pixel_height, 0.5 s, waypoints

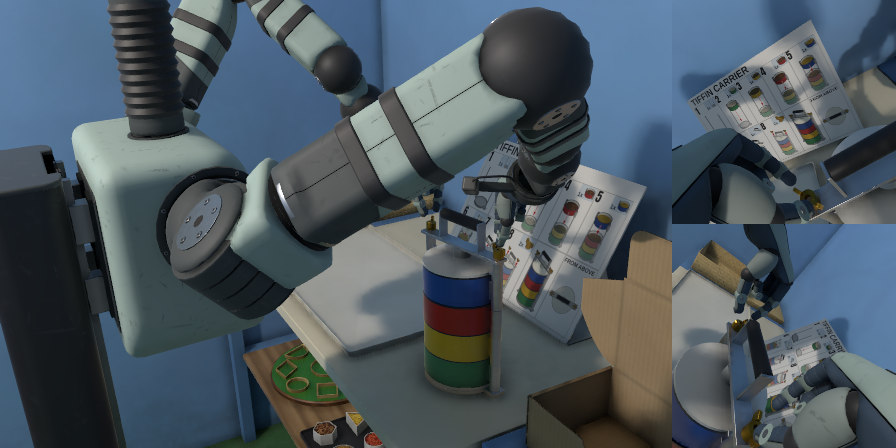R 212 381 903, -13 97 20, 11 -19 98, 9, tips 13 24 105, 13 54 105, 5 37 62, -8 34 56. L 127 381 1028, 13 97 -20, -70 -5 -71, 9, tips 13 -24 104, 13 -54 106, 6 -36 63, -8 -34 56. Base. Camera 654, -2 36 93, 100 6 0

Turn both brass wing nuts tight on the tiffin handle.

R499232274509434486499t500501500i499500500m500500500r500500500 L429206274491434514499t500500500i500500500m500500500r500500500 B500500500
